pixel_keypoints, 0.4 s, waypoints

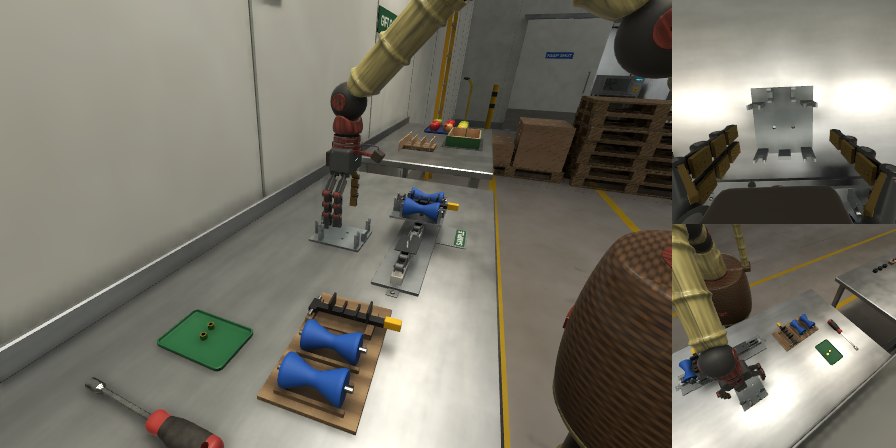R 20 -23 845, -3 90 43, 39 -38 84, 132. Base. Camera 411, 3 -90 -44

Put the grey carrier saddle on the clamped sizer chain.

R508451528494533530516498525 B500500500
